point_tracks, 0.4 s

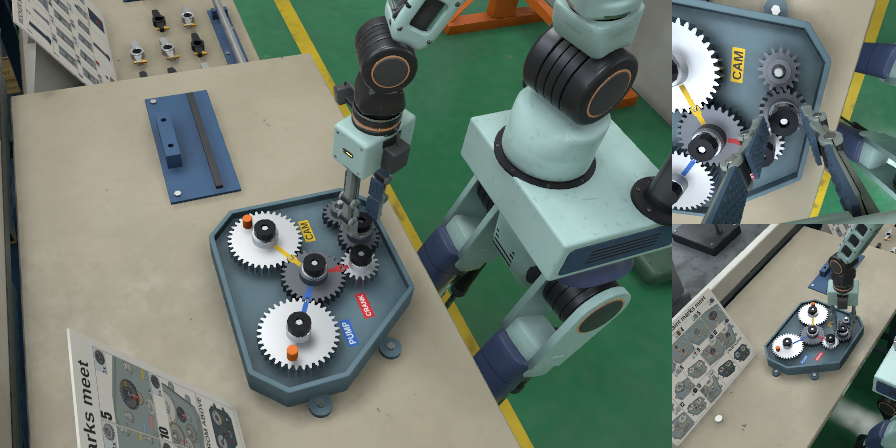R 39 -16 980, -7 65 76, 71 -50 49, 40. Base. Camera 828, 7 -65 -75
0: (369.9, 153.7, 0.889)
1: (347.2, 222.6, 0.965)
2: (375.2, 202.6, 0.995)
base: (0.000, 0.000, 0.000)

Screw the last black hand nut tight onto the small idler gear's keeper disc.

0: (370.0, 153.7, 0.889)
1: (352.4, 218.8, 0.970)
2: (370.2, 206.1, 0.989)
